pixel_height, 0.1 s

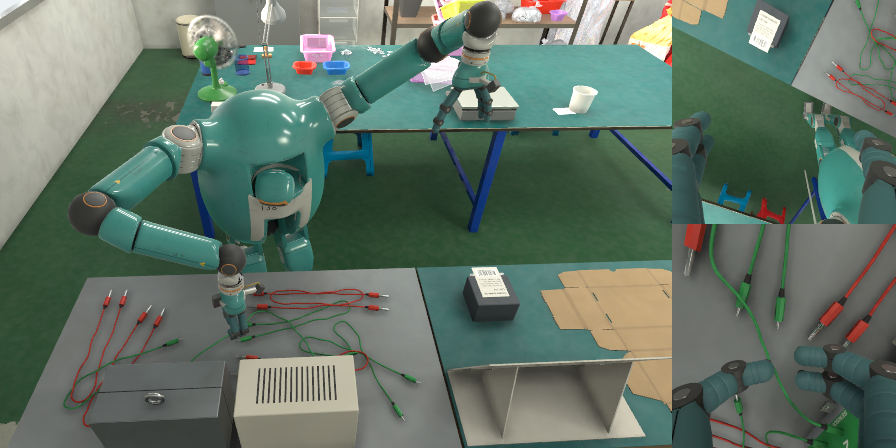R -247 974 718, -9 99 -6, 51 -1 -86, 16, tips 0 -17 129, 12 16 131, -12 16 130. L 315 530 1008, 0 100 0, -89 0 -45, 126, tips 0 75 145, 12 -74 147, -12 -74 147. Base. Camera 1052, 1 65 76, 100 -2 0

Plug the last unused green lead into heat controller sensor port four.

R238323075500519501499t500500500i500500500m500500500 L460120522500500500500 B500500500
